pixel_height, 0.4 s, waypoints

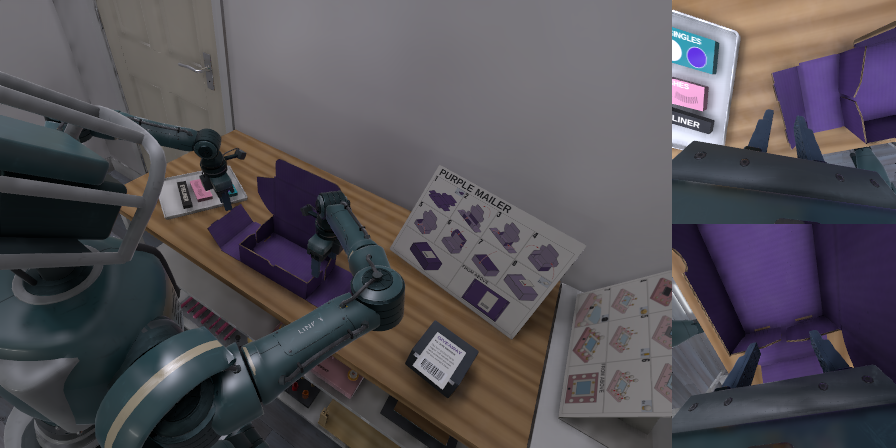R 46 740 636, 0 100 1, 54 0 84, 70. L -257 715 827, 10 99 8, 54 1 -84, 30. Base. Camera 821, 7 68 73, 99 -10 0

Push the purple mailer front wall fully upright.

R323265072499500500501 L219201078476453495500 B500500500
